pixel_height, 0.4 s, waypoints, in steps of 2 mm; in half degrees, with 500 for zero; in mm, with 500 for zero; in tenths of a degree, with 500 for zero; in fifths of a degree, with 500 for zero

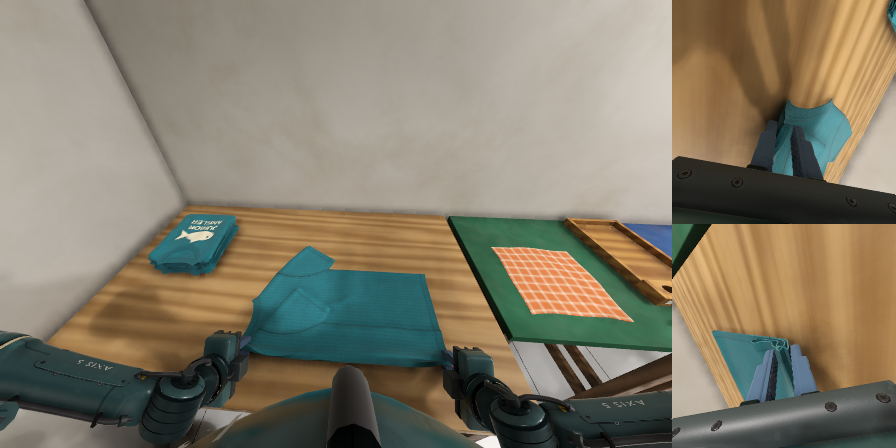R 242 534 187, 4 76 65, -5 65 -75, 18. L -209 536 218, 4 75 66, 5 -66 75, 19. Base. Head 3 39. Camera 1342, 0 63 78, 100 0 0

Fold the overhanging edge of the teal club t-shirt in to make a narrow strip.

R456365405493500501503 L235349404493500501500 B500500500 E501500
